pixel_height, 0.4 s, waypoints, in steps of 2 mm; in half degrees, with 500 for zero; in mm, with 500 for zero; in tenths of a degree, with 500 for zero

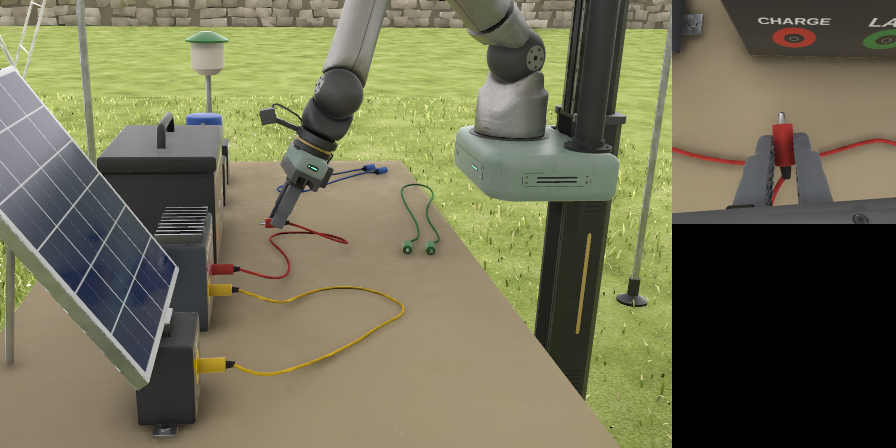R -88 378 1201, -43 90 -9, -21 0 98, 14. Base. Camera 1230, 1 31 95, 100 -2 0

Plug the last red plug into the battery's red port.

R262227417500512498486 B500500500
